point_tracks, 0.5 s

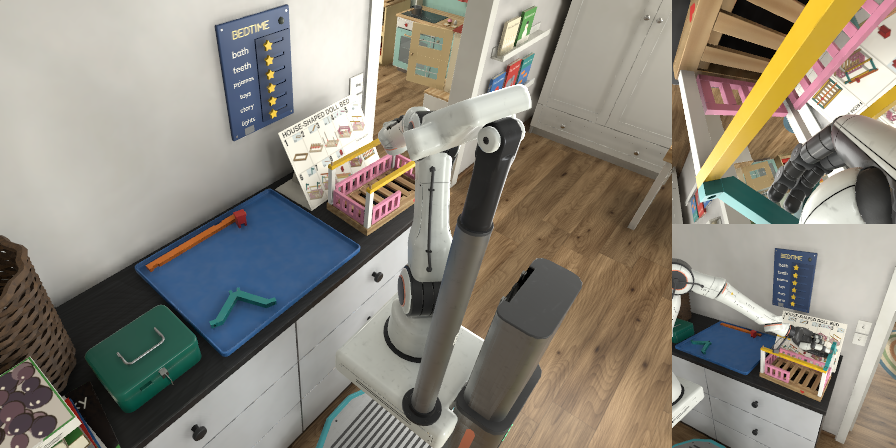R 298 -331 1631, 71 -45 54, -53 16 83, 30, tips 21 41 177, 33 92 178, 9 92 178, -14 57 93, -30 55 85. Base. Camera 1086, 2 -75 -67
0: (397.7, 141.3, 1.566)
1: (424.2, 126.9, 1.610)
2: (414.5, 131.6, 1.652)
3: (0.021, 0.041, 0.177)
4: (0.033, 0.092, 0.178)
5: (0.009, 0.092, 0.178)
6: (-0.014, 0.057, 0.093)
7: (-0.030, 0.055, 0.085)
base: (0.000, 0.000, 0.000)

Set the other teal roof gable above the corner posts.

0: (376.4, 152.1, 1.501)
1: (403.1, 138.0, 1.555)
2: (393.5, 144.2, 1.594)
3: (0.021, 0.040, 0.177)
4: (0.033, 0.091, 0.178)
5: (0.009, 0.091, 0.178)
7: (-0.030, 0.055, 0.084)
